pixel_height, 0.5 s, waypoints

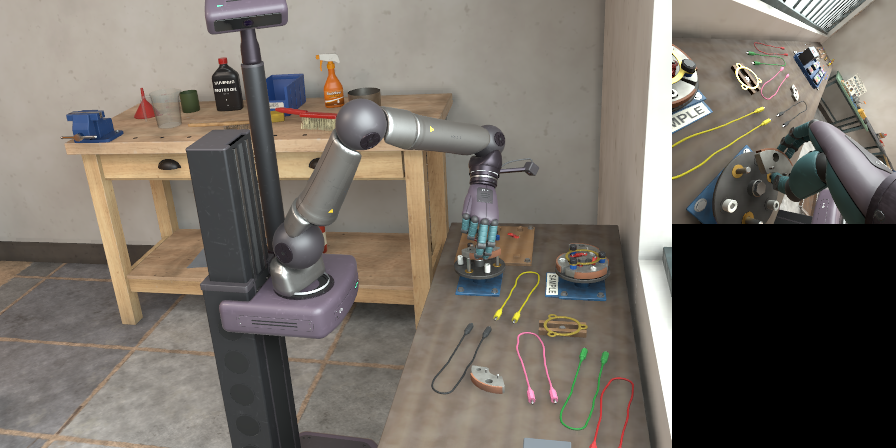R 244 728 1499, -21 98 1, -9 0 -100, 28, tips 14 26 124, 23 69 125, 6 69 125, -10 43 56, -22 42 51. Base. Camera 829, -4 39 92, 99 10 0

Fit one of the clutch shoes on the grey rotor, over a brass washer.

R480249101500500500485t501517495i499492498m500490497r500499500l501499501 B500500500
